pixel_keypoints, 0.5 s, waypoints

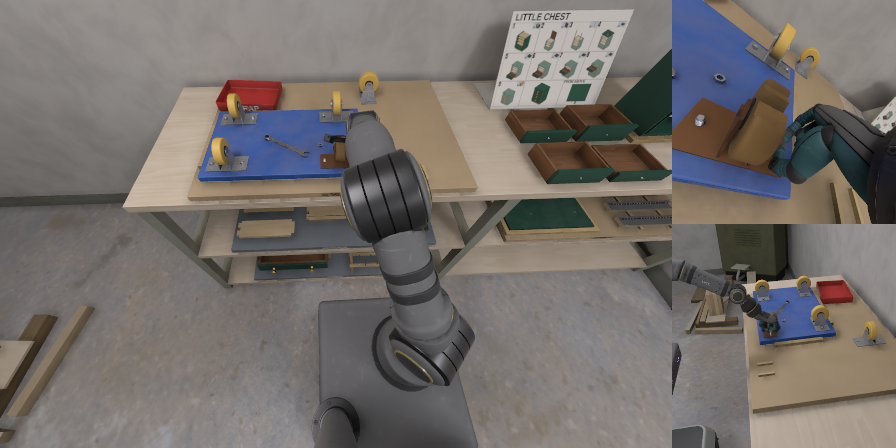R 59 -203 755, -10 51 86, 29 -81 51, 3, tips 14 27 90, 15 49 92, 5 38 53. Base. Camera 591, 0 -54 -84

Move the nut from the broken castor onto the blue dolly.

R525328534518383531518378525t501503499i501495498m500500500 B500500500
